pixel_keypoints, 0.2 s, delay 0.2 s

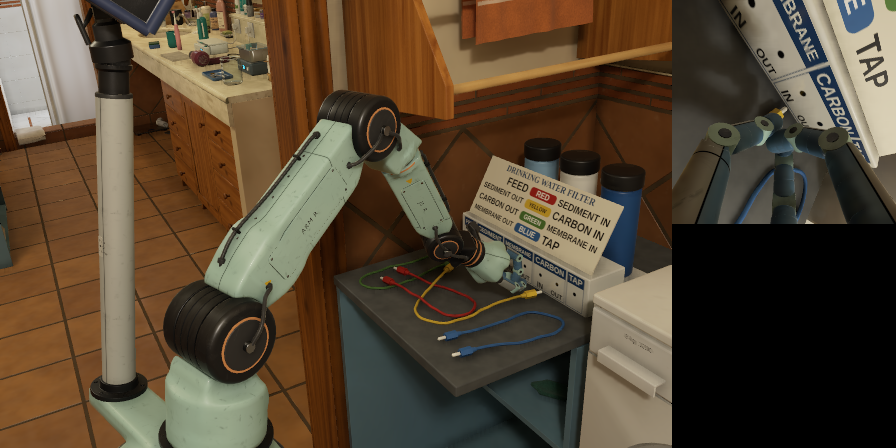R 391 115 1424, 76 36 55, 62 -14 -77, 3, tips 0 -10 147, -8 -4 131, -9 5 147. Base. Camera 1487, -7 -91 -41

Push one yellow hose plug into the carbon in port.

R637547512674579500680579503t500501499i501500501m501500500
